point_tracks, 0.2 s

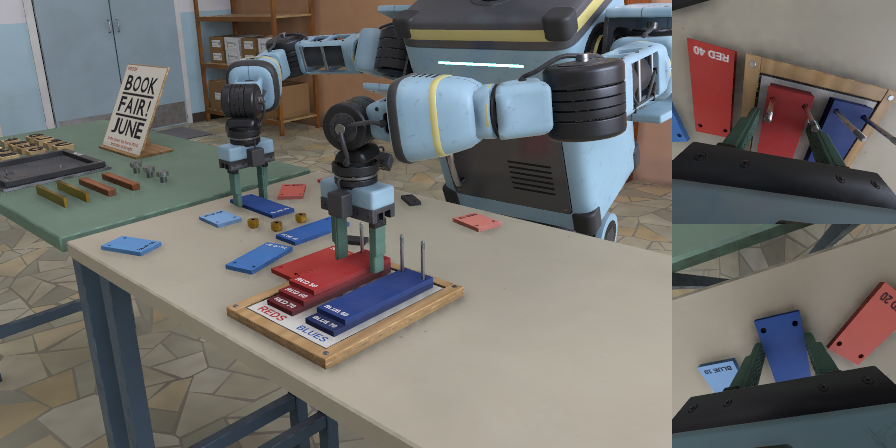R -185 -58 1438, 4 94 35, 75 -26 60, 55. L 35 51 1020, 4 94 34, 68 22 -70, 66. Base. Camera 434, -5 -94 -33
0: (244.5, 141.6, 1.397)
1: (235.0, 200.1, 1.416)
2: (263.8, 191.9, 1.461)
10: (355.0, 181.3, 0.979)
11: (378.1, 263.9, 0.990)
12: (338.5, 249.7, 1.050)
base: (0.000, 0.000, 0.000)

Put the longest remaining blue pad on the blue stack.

0: (244.4, 132.9, 1.386)
1: (238.0, 191.3, 1.409)
2: (260.6, 184.7, 1.447)
10: (355.5, 168.5, 0.971)
11: (378.4, 252.0, 0.981)
12: (339.2, 238.1, 1.042)
